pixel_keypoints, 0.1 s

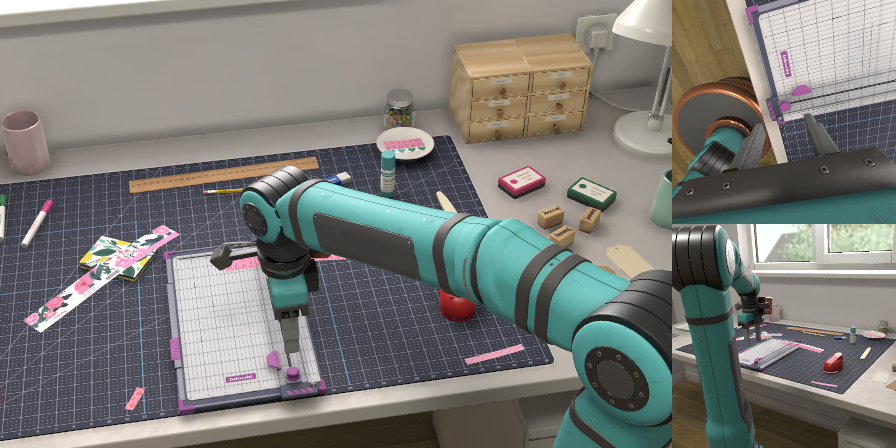R -69 150 1529, 2 78 62, -19 -61 77, 55. Camera 1189, -1 -78 -62

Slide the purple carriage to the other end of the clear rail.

done
